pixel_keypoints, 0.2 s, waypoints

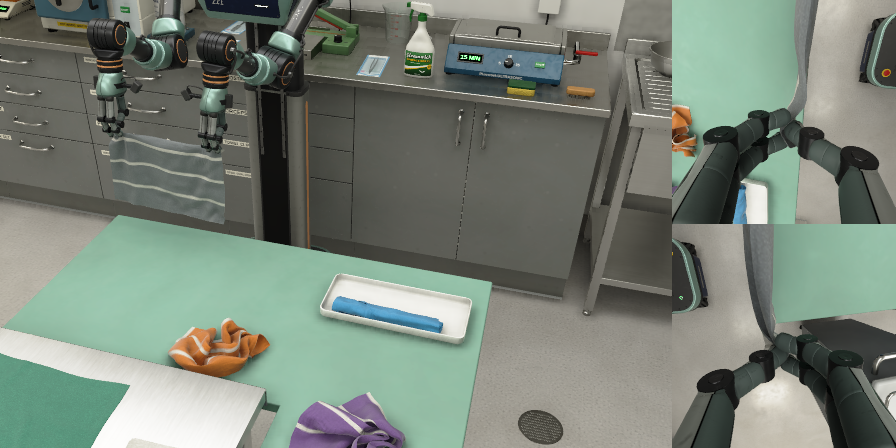R -546 -231 1762, -3 92 39, -30 36 -88, 0, tips 0 -6 145, 12 1 145, -12 3 147. L -292 -184 1695, -10 91 41, 30 -37 88, 0, tips 0 9 144, 12 -2 145, -12 -2 144. Base. Camera 1884, 1 -84 -55

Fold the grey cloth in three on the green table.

R275289499t500525484i500484491m500479488 L379311499379382501375387498t500479488i500518491m500514493
